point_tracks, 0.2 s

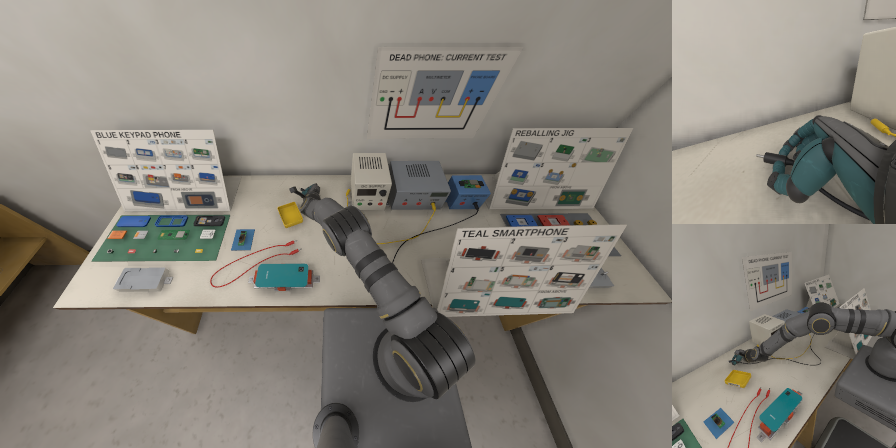R -130 -137 976, -59 -5 80, 64 -63 44, 2, tips 14 26 91, 16 45 93, 5 38 57. Base. Camera 736, 0 -57 -82
0: (319.4, 188.2, 0.880)
1: (302.1, 191.9, 0.971)
2: (305.9, 188.8, 0.981)
3: (0.014, 0.026, 0.091)
4: (0.016, 0.045, 0.093)
5: (0.005, 0.038, 0.057)
base: (0.000, 0.000, 0.000)

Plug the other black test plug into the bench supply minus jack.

0: (329.1, 187.6, 0.829)
1: (310.4, 191.0, 0.922)
2: (314.0, 188.3, 0.931)
3: (0.016, 0.036, 0.085)
4: (0.019, 0.031, 0.083)
5: (0.005, 0.038, 0.055)
